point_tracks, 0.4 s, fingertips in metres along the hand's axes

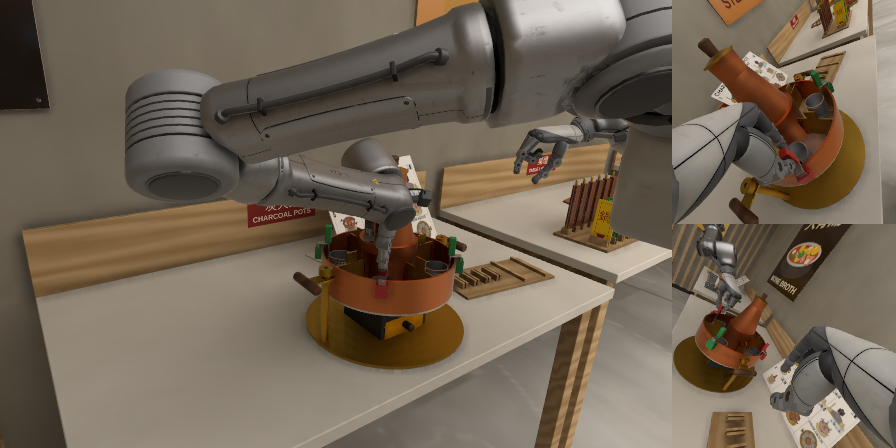R 460 -122 1134, -44 84 31, -90 -41 -15, 22, tips 14 24 134, 17 77 136, 7 47 80, -11 44 71. L 90 69 895, 0 93 36, -20 35 -92, 4, tips 16 -37 134, 17 -65 136, 7 -49 68, -11 -46 60. Base. Camera 577, 3 -94 -34
0: (555.9, 126.9, 1.097)
1: (533.8, 175.8, 1.137)
2: (519.4, 168.4, 1.131)
3 thumb: (0.014, 0.024, 0.134)
4 index: (0.017, 0.077, 0.136)
5 middle: (0.007, 0.047, 0.080)
6 ring: (-0.011, 0.044, 0.071)
10: (384.9, 199.3, 0.852)
11: (381.9, 262.2, 0.884)
12: (383.2, 257.0, 0.906)
13 thumb: (0.016, -0.037, 0.134)
14 index: (0.017, -0.065, 0.136)
15 middle: (0.007, -0.049, 0.068)
16 ring: (-0.011, -0.046, 0.060)
base: (0.000, 0.000, 0.000)

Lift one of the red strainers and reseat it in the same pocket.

0: (555.8, 126.9, 1.097)
1: (533.7, 175.8, 1.137)
2: (519.3, 168.4, 1.131)
4 index: (0.016, 0.077, 0.136)
10: (385.7, 187.6, 0.844)
11: (382.4, 252.1, 0.874)
12: (384.0, 245.7, 0.901)
13 thumb: (0.015, -0.032, 0.134)
14 index: (0.016, -0.069, 0.136)
15 middle: (0.007, -0.045, 0.073)
16 ring: (-0.011, -0.045, 0.066)
